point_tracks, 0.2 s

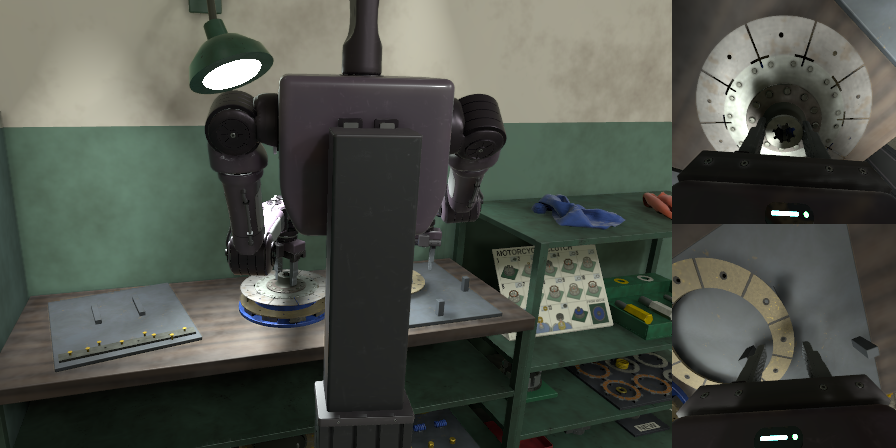R 265 130 1700, -3 96 29, 100 4 -4, 51. L -144 156 1555, -3 96 29, 75 21 -62, 48. Base. Camera 689, 3 -96 -29
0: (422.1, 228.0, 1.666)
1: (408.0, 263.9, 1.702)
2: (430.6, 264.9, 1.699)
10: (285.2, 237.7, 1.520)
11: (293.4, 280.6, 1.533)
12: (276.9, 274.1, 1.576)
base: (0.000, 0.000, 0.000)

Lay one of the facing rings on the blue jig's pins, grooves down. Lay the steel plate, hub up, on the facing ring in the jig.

0: (422.2, 228.1, 1.665)
1: (408.0, 263.9, 1.701)
2: (430.7, 264.9, 1.698)
10: (285.2, 240.7, 1.523)
11: (291.6, 282.7, 1.540)
12: (278.6, 277.6, 1.574)
